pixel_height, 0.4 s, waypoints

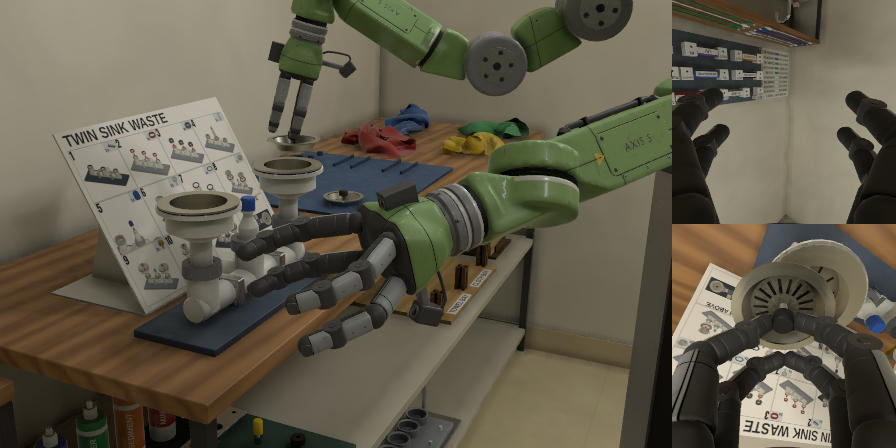R -86 246 1294, -26 97 -1, 5 1 -100, 14, tips 18 -16 146, 18 15 146, -18 6 143, -18 -6 143. L -43 246 584, -89 26 -39, 40 0 -92, 104, tips 18 60 147, 18 -60 147, -18 -60 147, -18 60 147. Base. Camera 492, 0 31 95, 100 0 0

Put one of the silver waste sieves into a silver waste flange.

R276134241499497500486t500512496i500483493m500493496r500508496 L280292246500500500501t500499500i500500500m500500500r500500500 B500500500
